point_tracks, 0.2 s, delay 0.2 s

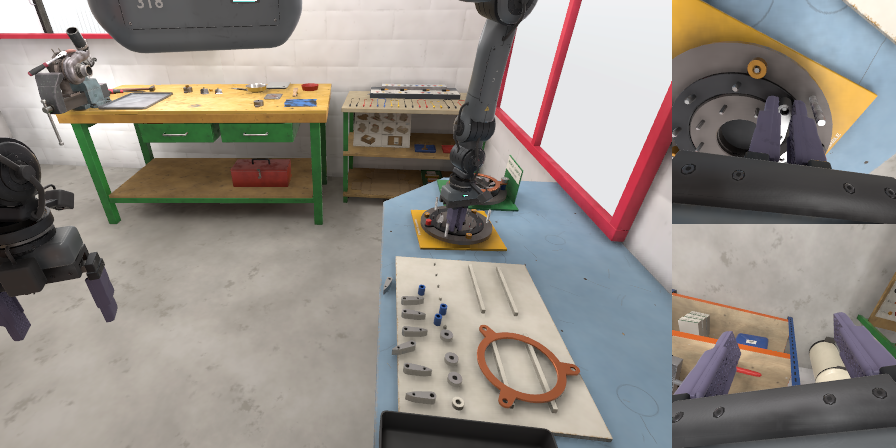R -358 124 486, 1 86 52, 95 -16 25, 94. L 343 3 1063, 1 86 52, -97 12 -19, 13. Base. Camera 613, -1 -86 -52
0: (23.9, 241.3, 0.424)
1: (13.9, 326.7, 0.472)
2: (112.2, 306.9, 0.501)
10: (460.4, 186.5, 1.001)
11: (448.1, 224.9, 1.060)
12: (458.6, 223.5, 1.066)
base: (0.000, 0.000, 0.000)

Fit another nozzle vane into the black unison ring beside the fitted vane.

0: (23.8, 241.2, 0.424)
1: (13.8, 326.5, 0.472)
2: (112.1, 306.8, 0.501)
10: (460.4, 186.9, 1.001)
11: (445.7, 225.5, 1.059)
12: (460.9, 223.5, 1.068)
